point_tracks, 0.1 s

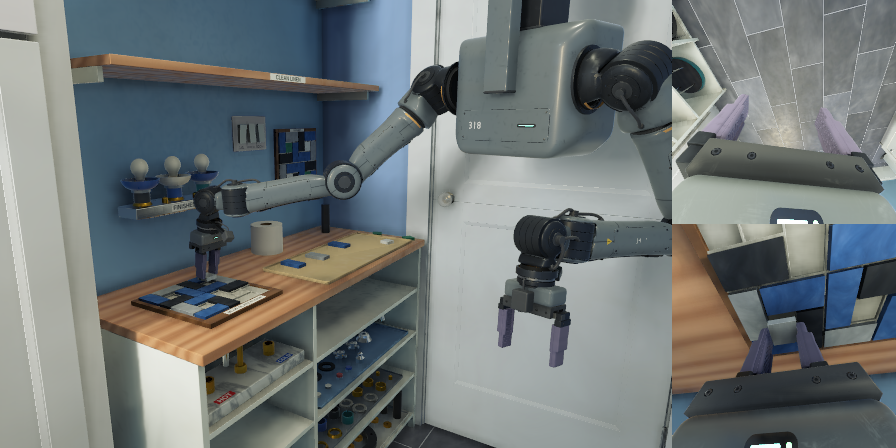R -362 133 1363, -12 95 29, -52 19 -83, 36. L 353 228 885, -4 99 12, 57 12 -81, 94. Base. Camera 465, 0 -98 -21
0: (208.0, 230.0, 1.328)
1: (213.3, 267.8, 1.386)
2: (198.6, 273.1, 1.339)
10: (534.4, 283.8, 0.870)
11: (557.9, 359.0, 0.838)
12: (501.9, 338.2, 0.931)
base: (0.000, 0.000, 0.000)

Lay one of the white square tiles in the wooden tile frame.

0: (208.4, 230.9, 1.329)
1: (209.1, 270.4, 1.371)
2: (203.7, 272.3, 1.355)
10: (534.5, 283.8, 0.871)
11: (558.2, 359.0, 0.839)
12: (502.1, 338.2, 0.931)
